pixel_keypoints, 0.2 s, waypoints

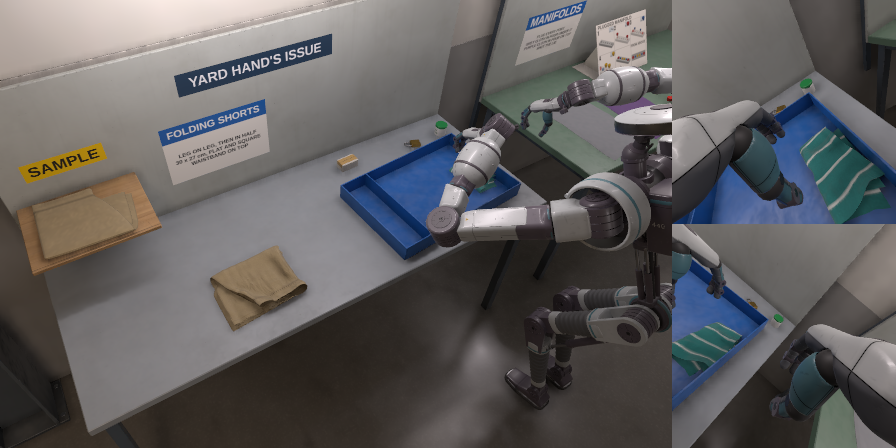R 837 -403 2161, -2 68 73, -69 -54 48, 55, tips 21 20 153, 30 96 155, 6 96 155. L 556 -288 2127, -2 67 74, 54 63 -55, 92, tips 21 -2 154, 29 -116 155, 6 -113 154. Base. Camera 2328, 2 -68 -73

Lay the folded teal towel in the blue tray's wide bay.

R696321500696365498678350501t500498500i500501500m500501500 L638357492640402494623382491t500498500i500504500m500505500 B500500500
